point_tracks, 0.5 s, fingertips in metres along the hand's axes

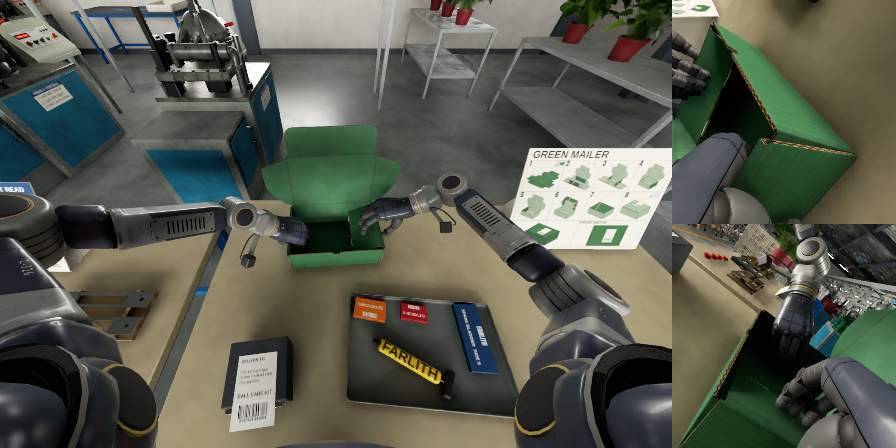R 111 24 667, -37 60 71, -93 -23 -29, 47, tips 15 17 124, 21 78 125, 4 80 125, -12 76 122, -27 77 109. L -129 61 704, -9 32 94, -100 -5 -8, 3, tips 13 -33 123, 17 -51 124, 3 -51 124, -12 -52 120, -28 -51 109. Base. Head 0 50. Camera 1377, 0 -64 -77
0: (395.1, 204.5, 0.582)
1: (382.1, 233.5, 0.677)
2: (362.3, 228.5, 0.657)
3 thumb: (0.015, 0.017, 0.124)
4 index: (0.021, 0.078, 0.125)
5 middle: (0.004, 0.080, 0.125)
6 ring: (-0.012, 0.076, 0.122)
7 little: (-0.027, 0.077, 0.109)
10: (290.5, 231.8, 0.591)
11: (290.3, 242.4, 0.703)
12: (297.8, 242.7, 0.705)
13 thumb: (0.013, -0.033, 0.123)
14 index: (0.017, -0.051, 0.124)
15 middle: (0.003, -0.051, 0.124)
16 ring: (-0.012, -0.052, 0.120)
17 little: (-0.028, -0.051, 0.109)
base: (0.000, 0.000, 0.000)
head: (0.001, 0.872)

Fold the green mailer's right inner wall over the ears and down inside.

0: (383.6, 206.6, 0.589)
1: (381.8, 234.6, 0.683)
2: (364.9, 233.8, 0.678)
3 thumb: (0.015, 0.025, 0.123)
4 index: (0.021, 0.070, 0.124)
5 middle: (0.004, 0.073, 0.124)
6 ring: (-0.012, 0.071, 0.121)
7 little: (-0.027, 0.071, 0.109)
10: (290.7, 232.0, 0.593)
11: (291.1, 242.6, 0.706)
12: (297.5, 242.9, 0.707)
13 thumb: (0.015, -0.059, 0.112)
14 index: (0.020, -0.036, 0.116)
15 middle: (0.004, -0.045, 0.121)
